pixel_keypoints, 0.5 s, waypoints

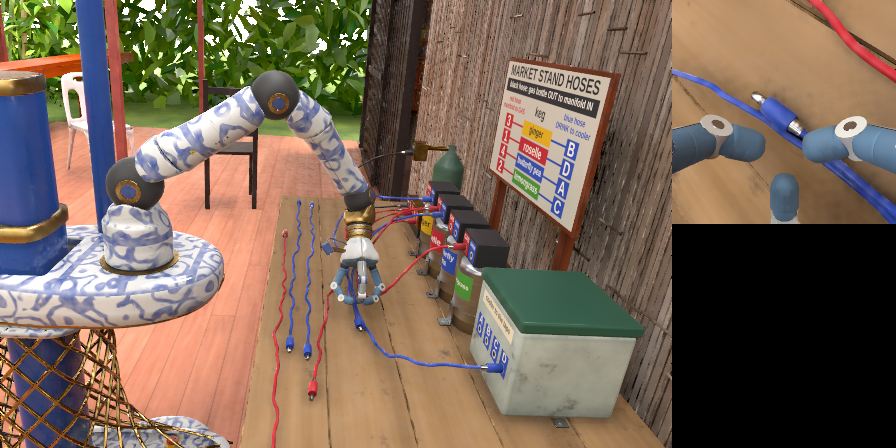R 52 179 1135, -1 96 -29, -8 28 96, 26, tips 0 -21 133, 18 11 132, -18 11 132. Base. Camera 606, 7 -93 -36

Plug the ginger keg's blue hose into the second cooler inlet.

R523548487523625483521630490t500498500i502501500m498501500 B500500500
